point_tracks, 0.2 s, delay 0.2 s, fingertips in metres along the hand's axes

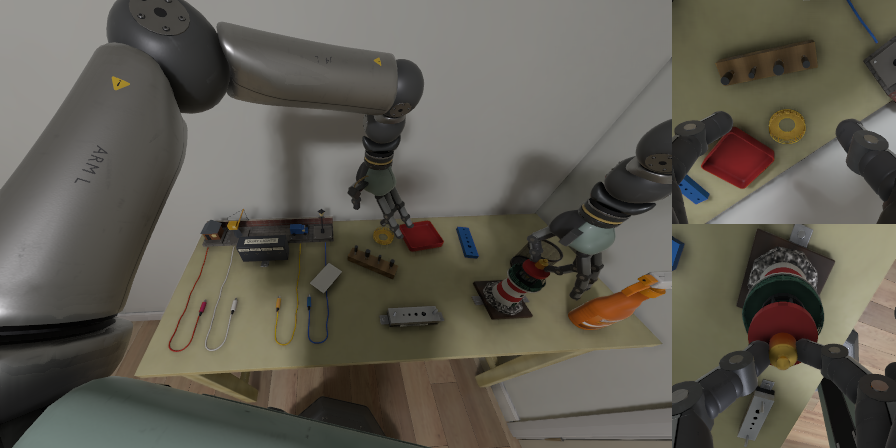R 490 90 526, 0 69 72, 47 64 -61, 13, tips 0 -17 144, 23 77 145, 0 14 146, -23 79 145. L 90 -30 586, 0 69 73, -73 -50 47, 70, tips 0 45 145, 23 -101 131, 0 -43 147, -23 -101 130. Base. Head 10 46. Camera 640, 0 -69 -72
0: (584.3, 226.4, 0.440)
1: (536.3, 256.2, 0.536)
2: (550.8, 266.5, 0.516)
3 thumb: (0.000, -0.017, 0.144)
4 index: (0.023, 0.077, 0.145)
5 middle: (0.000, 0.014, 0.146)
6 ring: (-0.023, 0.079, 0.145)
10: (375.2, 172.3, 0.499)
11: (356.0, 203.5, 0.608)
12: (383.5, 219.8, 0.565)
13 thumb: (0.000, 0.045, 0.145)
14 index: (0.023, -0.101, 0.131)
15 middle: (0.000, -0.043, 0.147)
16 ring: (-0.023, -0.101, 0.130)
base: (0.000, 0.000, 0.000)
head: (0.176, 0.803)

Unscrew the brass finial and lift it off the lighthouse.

0: (585.1, 225.7, 0.440)
1: (539.4, 259.9, 0.528)
2: (548.8, 261.4, 0.525)
3 thumb: (0.000, 0.004, 0.135)
5 middle: (0.000, -0.018, 0.128)
6 ring: (-0.023, 0.078, 0.145)
10: (375.2, 172.2, 0.498)
11: (356.1, 203.4, 0.607)
12: (383.6, 219.7, 0.564)
14 index: (0.023, -0.103, 0.129)
16 ring: (-0.023, -0.103, 0.129)
base: (0.000, 0.000, 0.001)
head: (0.174, 0.802)
